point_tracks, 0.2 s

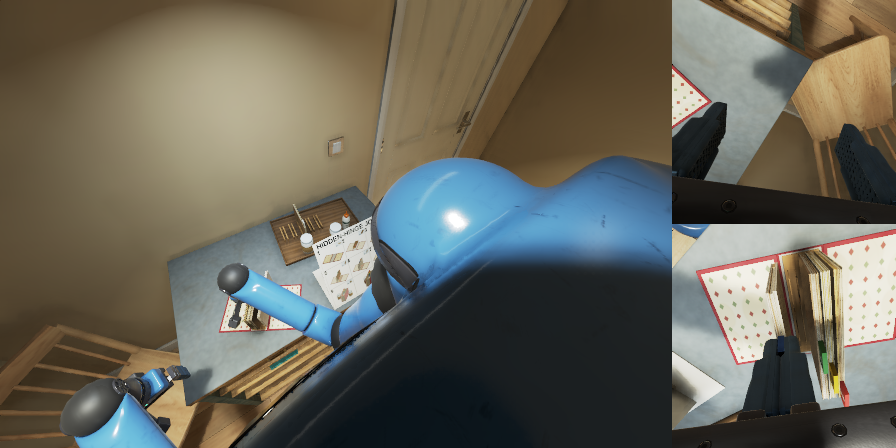R -254 256 747, 0 54 84, -100 3 -2, 4. L -431 419 561, -14 52 84, -68 57 -47, 94. Base. Head -50 50. Camera 902, 0 -64 -77
0: (246.8, 289.4, 0.645)
1: (262.3, 299.6, 0.747)
2: (255.0, 299.8, 0.746)
10: (133.3, 396.4, 0.460)
11: (138.1, 412.1, 0.534)
12: (185.4, 370.4, 0.587)
base: (0.000, 0.000, 0.000)
head: (-0.873, 0.879)

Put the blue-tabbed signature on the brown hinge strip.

0: (247.2, 289.3, 0.646)
1: (262.5, 299.5, 0.747)
2: (255.2, 299.7, 0.747)
10: (133.7, 396.2, 0.460)
11: (138.3, 412.0, 0.534)
12: (185.7, 370.2, 0.587)
